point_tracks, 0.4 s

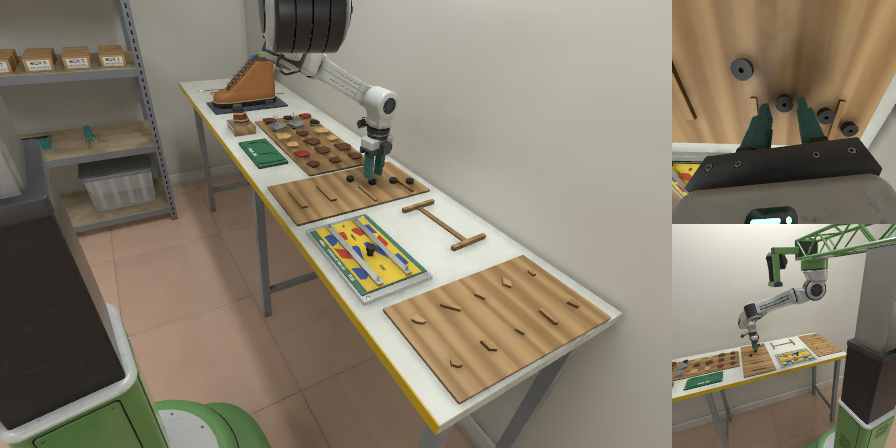R 119 -164 1213, -5 82 57, 75 -35 57, 36. Base. Camera 1450, 5 -82 -57
0: (376.5, 135.9, 1.144)
1: (366.1, 174.1, 1.197)
2: (378.3, 169.3, 1.229)
base: (0.000, 0.000, 0.000)

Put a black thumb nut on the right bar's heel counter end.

0: (375.9, 142.1, 1.156)
1: (365.6, 179.6, 1.208)
2: (377.6, 174.7, 1.240)
